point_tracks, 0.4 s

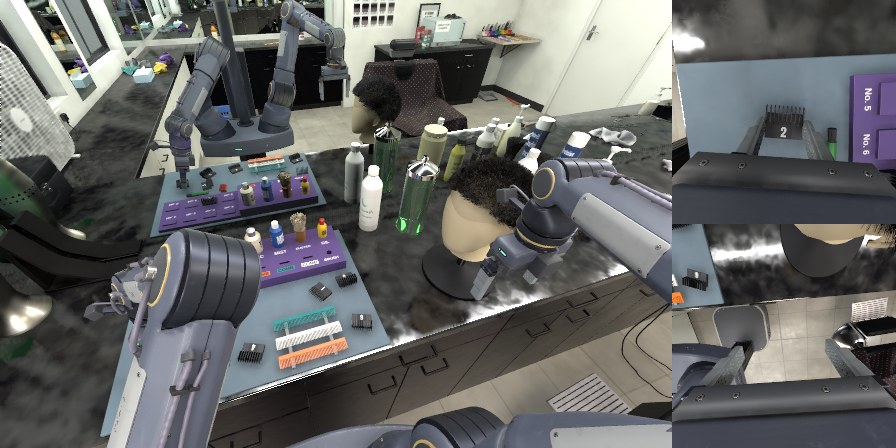R 316 112 529, 0 74 67, 96 -20 22, 110. L -411 273 653, -26 74 62, -16 -66 73, 49. Base. Camera 683, 0 -74 -67
0: (534.3, 237.7, 0.448)
1: (474.4, 291.6, 0.515)
2: (531.9, 274.7, 0.543)
10: (149.1, 312.9, 0.579)
11: (161.3, 327.3, 0.678)
12: (152.3, 356.5, 0.627)
base: (0.000, 0.000, 0.000)

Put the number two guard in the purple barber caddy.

0: (534.5, 237.9, 0.447)
1: (474.5, 291.7, 0.514)
2: (532.1, 274.8, 0.542)
10: (148.3, 274.9, 0.597)
11: (169.8, 290.1, 0.705)
12: (148.8, 312.4, 0.660)
